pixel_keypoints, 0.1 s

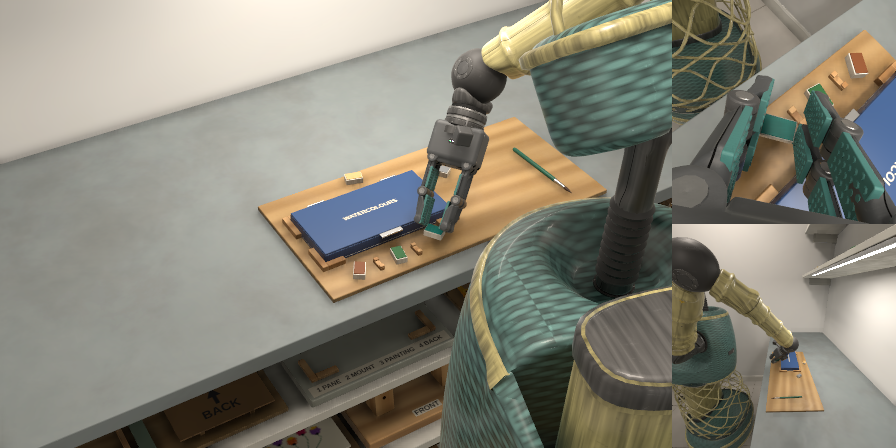R 157 -11 1570, -29 96 -1, -90 -27 33, 29. Camera 1827, -1 -77 -64

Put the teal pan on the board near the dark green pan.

R622395507612508508588498507
